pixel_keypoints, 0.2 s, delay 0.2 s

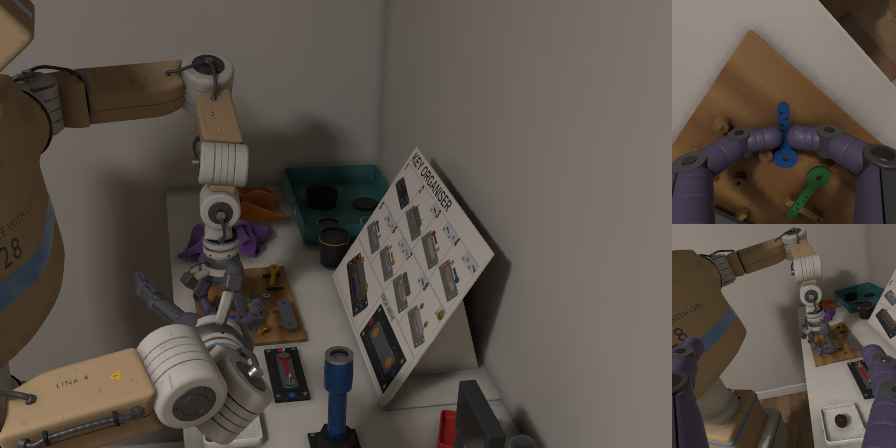R -163 85 1138, -24 -37 90, 91 23 34, 126, tips 0 -74 146, 0 74 147. L -197 178 1637, -3 89 45, -81 -29 51, 3, tips 0 10 130, 0 -9 131. Base. Camera 1716, 3 -90 -44

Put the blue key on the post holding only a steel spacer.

R377675500 L385548495383636495391641496t500497499i500503498 B500500500
